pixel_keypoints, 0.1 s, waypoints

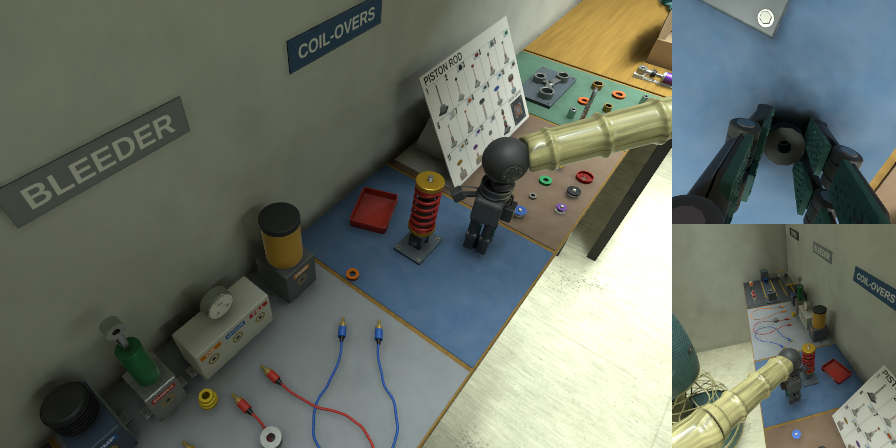R 323 33 1037, 1 67 75, 53 -64 56, 28. Camera 818, -1 -67 -74

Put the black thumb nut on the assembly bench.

R653465500635535495645506505
